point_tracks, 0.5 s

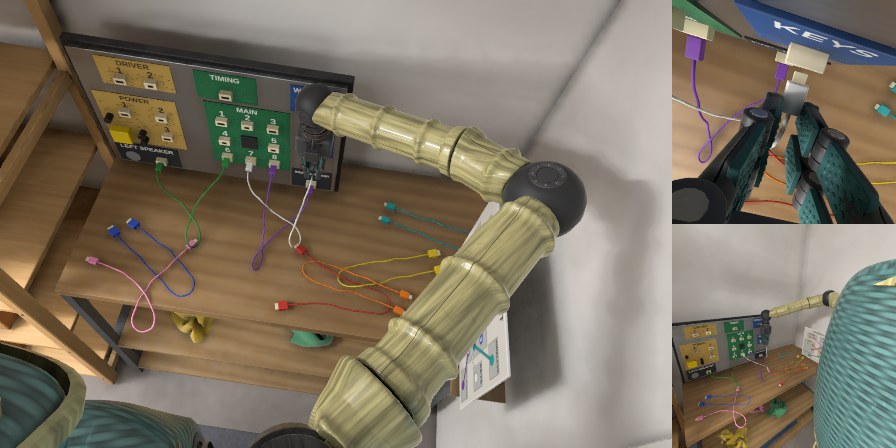R -54 -139 1216, -6 43 90, 99 15 0, 15. Camera 1954, 8 -52 -85
0: (314.0, 136.8, 1.108)
1: (305.7, 164.7, 1.216)
2: (319.8, 166.9, 1.216)

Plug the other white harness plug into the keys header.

0: (314.6, 135.8, 1.113)
1: (309.3, 164.1, 1.221)
2: (317.4, 165.4, 1.221)
